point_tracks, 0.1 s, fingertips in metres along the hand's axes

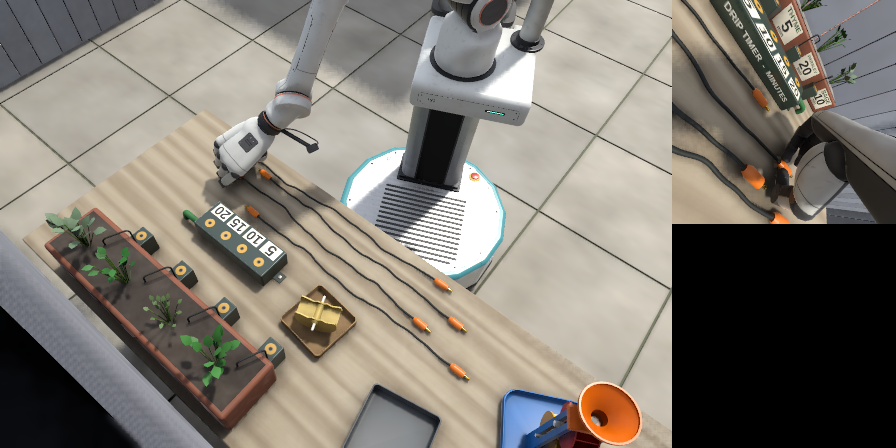R -265 -133 1381, -34 25 91, -69 60 -42, 2, tips 24 49 155, 26 82 157, 9 62 105, -14 57 94, -31 56 85. Base. Camera 1086, 1 -55 -83
0: (244.3, 157.3, 1.272)
1: (239.4, 171.3, 1.385)
2: (233.1, 175.8, 1.376)
3 thumb: (0.024, 0.049, 0.155)
4 index: (0.026, 0.082, 0.157)
5 middle: (0.009, 0.062, 0.105)
6 ring: (-0.014, 0.057, 0.094)
7 little: (-0.031, 0.056, 0.085)
base: (0.000, 0.000, 0.000)

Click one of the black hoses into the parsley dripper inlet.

0: (245.7, 158.4, 1.278)
1: (240.7, 172.2, 1.392)
2: (235.0, 176.3, 1.384)
3 thumb: (0.025, 0.051, 0.153)
4 index: (0.026, 0.081, 0.155)
5 middle: (0.009, 0.061, 0.102)
6 ring: (-0.014, 0.057, 0.091)
7 little: (-0.030, 0.056, 0.082)
